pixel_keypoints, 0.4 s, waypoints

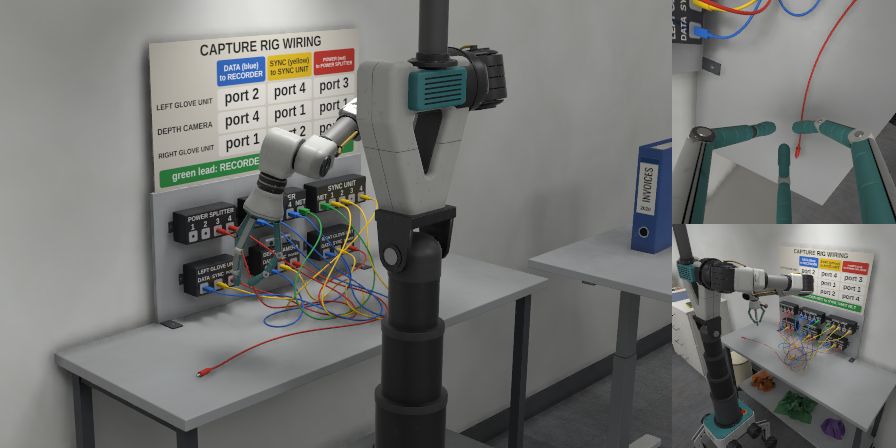R -198 116 2180, -30 92 24, 55 37 -75, 24, tips 0 -18 199, 16 9 199, -16 9 200. Base. Camera 843, 1 -97 -26

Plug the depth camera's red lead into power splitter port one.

R384557455361635449379647452t500500500i500500500m499500500 B500500500
